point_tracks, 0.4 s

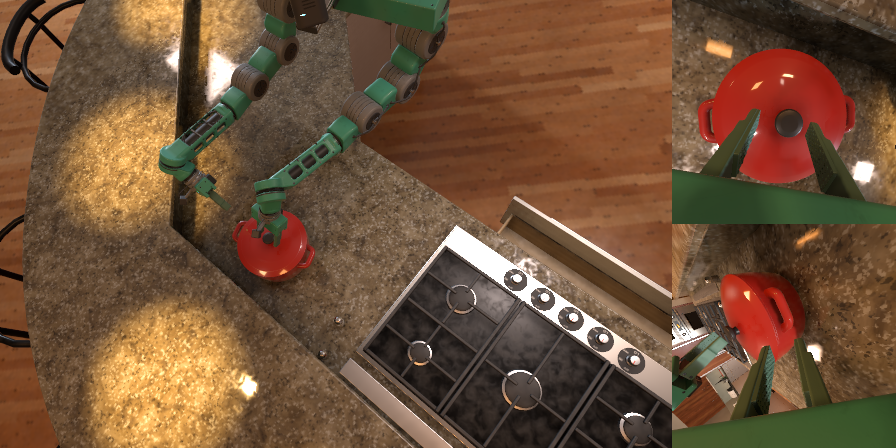R -375 -54 1578, 64 63 44, -46 -14 88, 27. L -221 45 1492, -14 57 81, -77 -58 27, 60. Base. Camera 2470, -13 -35 -93
0: (200.5, 184.2, 1.525)
1: (228.8, 208.1, 1.557)
2: (225.3, 206.6, 1.599)
10: (268.5, 215.5, 1.395)
11: (259.0, 229.6, 1.503)
12: (276.9, 243.9, 1.481)
base: (0.000, 0.000, 0.000)

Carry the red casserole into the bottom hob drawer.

0: (202.7, 186.7, 1.533)
1: (230.2, 211.1, 1.564)
2: (226.5, 209.9, 1.605)
10: (296.5, 225.8, 1.383)
11: (281.4, 238.5, 1.482)
12: (293.3, 246.8, 1.482)
